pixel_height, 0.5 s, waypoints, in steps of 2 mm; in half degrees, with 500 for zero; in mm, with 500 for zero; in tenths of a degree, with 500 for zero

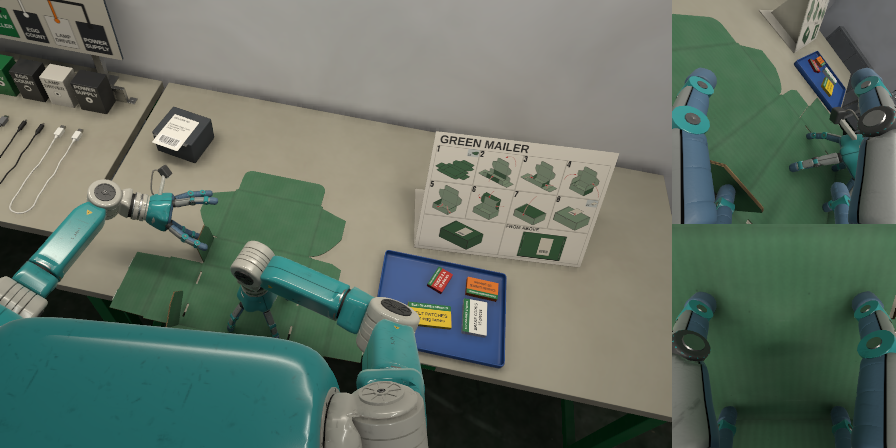R -104 1120 529, 0 100 0, 55 0 -84, 126, tips 0 -73 123, 73 0 123, 0 72 123, -73 0 123. L -233 1001 697, 94 35 5, 35 -94 2, 126, tips 0 73 123, 73 0 123, 0 -75 122, -73 0 123. Base. Camera 1983, 5 82 57, 100 -6 0

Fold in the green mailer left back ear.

R259311430498500500500t500501500i500500500m500497501r502500501 L229232475500506500500t500500500m500504502 B500500500
